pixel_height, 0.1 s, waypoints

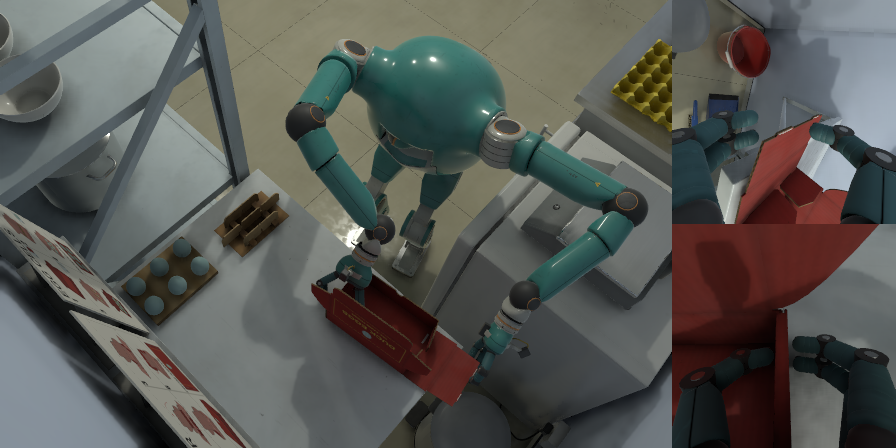R 37 1351 450, -46 64 -62, -81 -2 59, 18, tips 0 -19 129, 12 16 130, -12 16 130. L 370 1372 294, -45 64 -63, -22 -76 -61, 51, tips 0 35 132, 12 -33 134, -12 -34 133. Base. Camera 1376, 3 89 45, 100 -4 0

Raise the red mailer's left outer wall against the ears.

R331307025500500500502t500499500i500501500m500502500 L470375004500500500499t500500500i500501500m500500500 B500500500
